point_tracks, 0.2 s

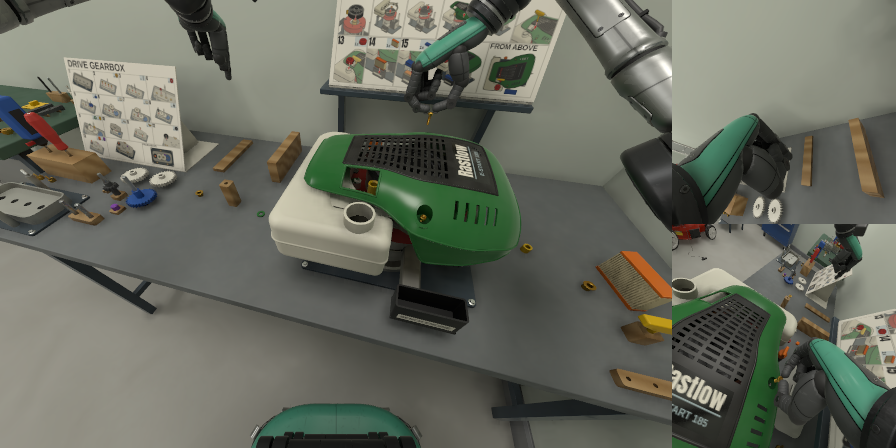R 174 -204 421, 8 78 62, -96 -10 26, 0, tips 17 36 106, 19 54 108, 7 43 70, -10 40 62, -21 40 56. L -250 -342 512, -12 52 85, 22 85 -48, 0, tips 21 -44 80, 17 -48 125, 6 -43 74, -10 -40 66, -22 -39 60. Base. Head 0 35. Camera 447, 0 -66 -75
0: (441.6, 30.1, 0.346)
1: (433.6, 114.0, 0.418)
2: (422.2, 114.2, 0.423)
3: (0.017, 0.036, 0.106)
4: (0.019, 0.054, 0.108)
5: (0.007, 0.043, 0.070)
6: (-0.010, 0.040, 0.062)
7: (-0.021, 0.040, 0.056)
10: (206.3, 2.3, 0.410)
11: (225.7, 75.6, 0.507)
12: (225.9, 71.0, 0.517)
13: (0.021, -0.044, 0.080)
14: (0.017, -0.048, 0.125)
15: (0.006, -0.043, 0.074)
16: (-0.010, -0.040, 0.066)
17: (-0.022, -0.039, 0.060)
base: (0.000, 0.000, 0.000)
head: (0.001, 0.619)

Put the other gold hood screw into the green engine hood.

0: (439.7, 36.8, 0.353)
1: (432.1, 118.3, 0.424)
2: (420.7, 118.4, 0.430)
3: (0.017, 0.037, 0.105)
4: (0.019, 0.053, 0.107)
5: (0.007, 0.043, 0.071)
10: (206.2, 2.2, 0.410)
11: (225.6, 75.6, 0.507)
12: (225.8, 71.0, 0.517)
15: (0.006, -0.043, 0.075)
17: (-0.022, -0.038, 0.059)
head: (0.002, 0.619)
